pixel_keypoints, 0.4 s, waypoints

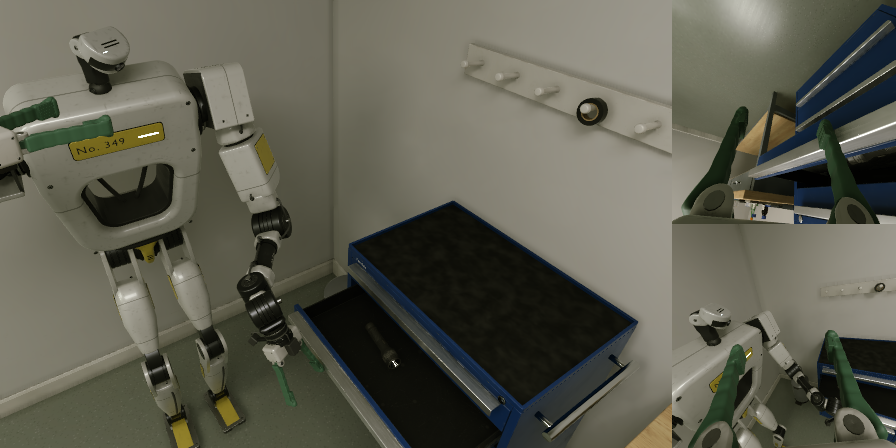R -424 -175 748, 50 -43 75, 86 31 -39, 124. L -83 427 1223, 39 86 32, 55 -50 67, 109. Camera 1891, 0 -80 -60

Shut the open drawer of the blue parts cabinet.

R165371500 L481662535512686535485739534
